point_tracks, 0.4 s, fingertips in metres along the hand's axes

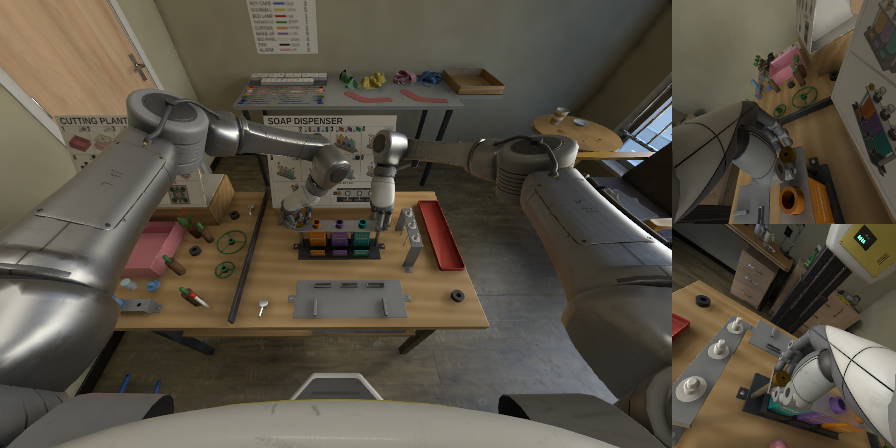R 146 -7 720, 0 64 77, -17 76 -63, 26, tips 15 30 134, 26 71 135, 7 72 135, -11 46 60. L -119 -7 718, 0 64 77, 96 -21 18, 26, tips 15 -29 134, 26 -71 136, 7 -72 136, -11 -47 60. Base. Head 0 50. Camera 690, 0 -64 -77
0: (387.2, 193.2, 0.627)
1: (380.6, 215.6, 0.734)
2: (380.0, 226.3, 0.706)
3 thumb: (0.015, 0.030, 0.134)
4 index: (0.026, 0.071, 0.135)
5 middle: (0.007, 0.072, 0.135)
6 ring: (-0.011, 0.046, 0.060)
10: (292.6, 193.1, 0.626)
11: (304.9, 219.3, 0.722)
12: (290.7, 222.4, 0.714)
13 thumb: (0.015, -0.029, 0.134)
14 index: (0.026, -0.071, 0.136)
15 middle: (0.007, -0.072, 0.136)
16 ring: (-0.011, -0.047, 0.060)
base: (0.000, 0.000, 0.000)
head: (0.001, 0.874)

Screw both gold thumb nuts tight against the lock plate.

0: (386.5, 193.3, 0.626)
1: (374.2, 216.0, 0.732)
2: (385.8, 225.8, 0.706)
3 thumb: (0.014, 0.027, 0.134)
4 index: (0.026, 0.075, 0.135)
5 middle: (0.007, 0.075, 0.135)
6 ring: (-0.011, 0.044, 0.070)
10: (292.1, 193.3, 0.627)
11: (301.8, 215.5, 0.734)
12: (293.3, 226.8, 0.703)
13 thumb: (0.014, -0.026, 0.134)
14 index: (0.026, -0.076, 0.136)
15 middle: (0.007, -0.075, 0.135)
16 ring: (-0.011, -0.045, 0.069)
head: (0.002, 0.873)
